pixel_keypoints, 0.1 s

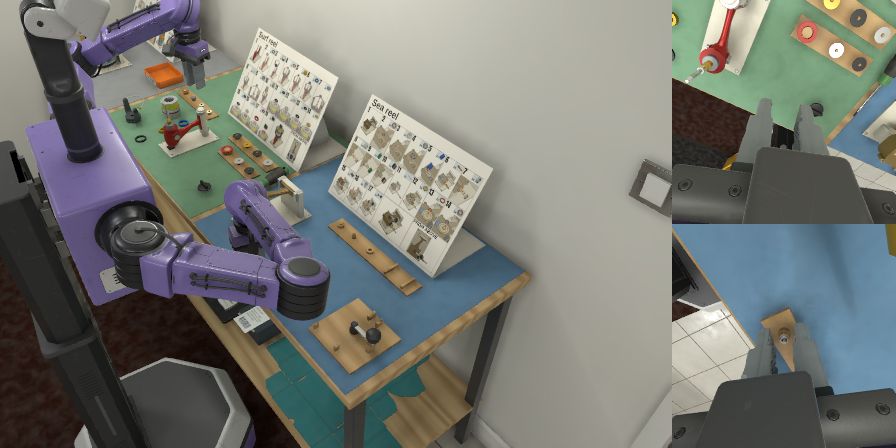R -197 98 1407, 0 74 67, 93 -25 28, 20. L -389 -394 1611, 0 74 67, 82 38 -42, 24. Base. Camera 1043, 0 -74 -67

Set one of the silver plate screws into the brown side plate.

R414504500415560502422557498 L353226500 B500500500
